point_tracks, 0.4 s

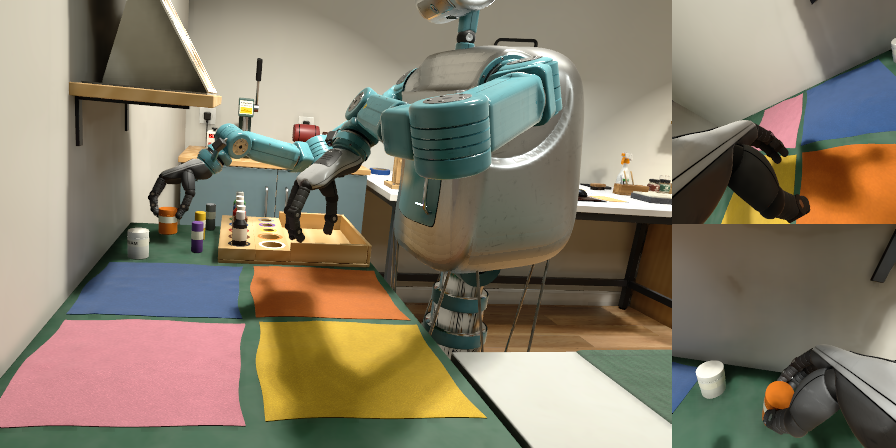R -373 -27 1133, -14 95 -29, -99 -12 9, 34, tips 15 22 124, 21 71 125, 4 71 125. L -39 9 843, -9 97 22, 66 -11 74, 60, tips 15 -10 124, 21 -85 125, 4 -84 125. Base. Camera 1131, 9 -97 -22
0: (179.9, 161.7, 1.168)
1: (179.0, 212.2, 1.130)
2: (156.0, 209.4, 1.135)
3: (0.015, 0.022, 0.124)
4: (0.021, 0.071, 0.125)
5: (0.004, 0.071, 0.125)
10: (317.7, 156.1, 0.817)
11: (327.7, 225.9, 0.873)
12: (294.0, 231.4, 0.814)
13: (0.015, -0.010, 0.124)
14: (0.021, -0.085, 0.125)
15: (0.004, -0.084, 0.125)
base: (0.000, 0.000, 0.000)

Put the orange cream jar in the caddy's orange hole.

0: (207.9, 143.4, 1.150)
1: (204.9, 193.7, 1.114)
2: (187.8, 191.7, 1.117)
3: (0.016, 0.035, 0.121)
4: (0.021, 0.062, 0.123)
5: (0.004, 0.065, 0.123)
10: (317.7, 156.1, 0.817)
11: (327.8, 225.9, 0.873)
12: (294.1, 231.4, 0.814)
